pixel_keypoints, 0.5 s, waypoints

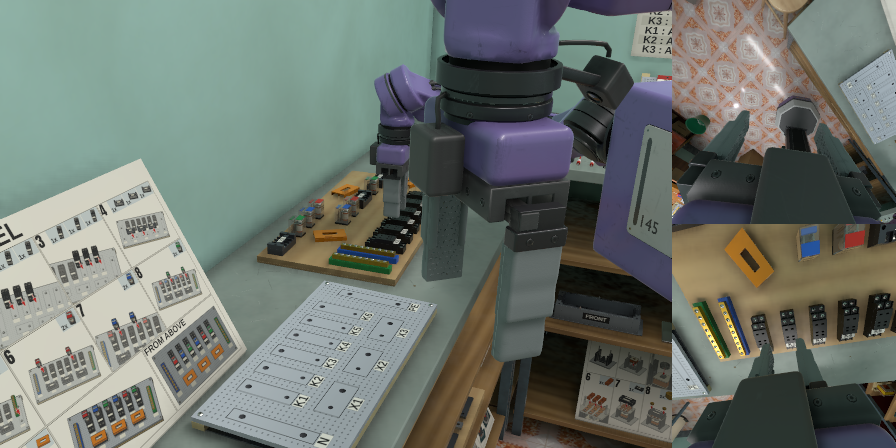R 107 -33 1270, 0 92 38, 34 -36 87, 34. L 91 47 452, -1 92 39, -28 -38 88, 94. Camera 549, 1 -92 -39

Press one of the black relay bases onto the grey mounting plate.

R560387513553487514561473513 L656336500602551500684675500
